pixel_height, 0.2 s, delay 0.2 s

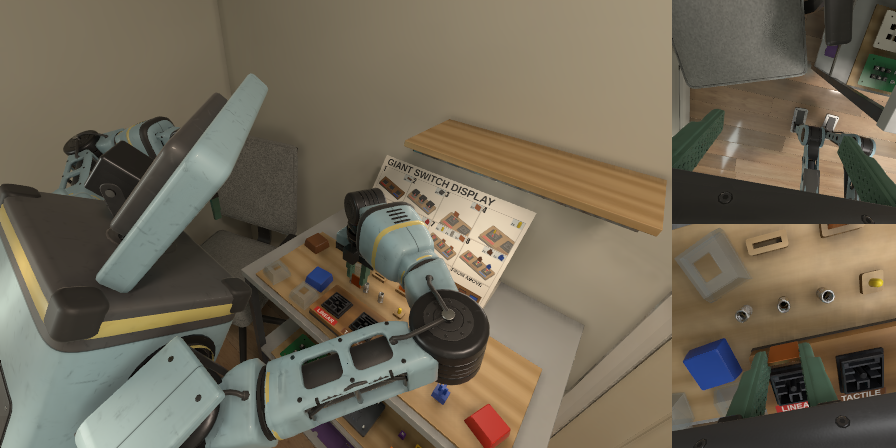R 78 566 539, 1 100 1, 74 0 -67, 29. L -362 537 772, 0 100 0, 74 0 -67, 110. Base. Camera 658, 3 60 80, 100 -5 0

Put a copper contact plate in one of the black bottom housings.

R342287086499501500497 L205205122500500500500 B500500500
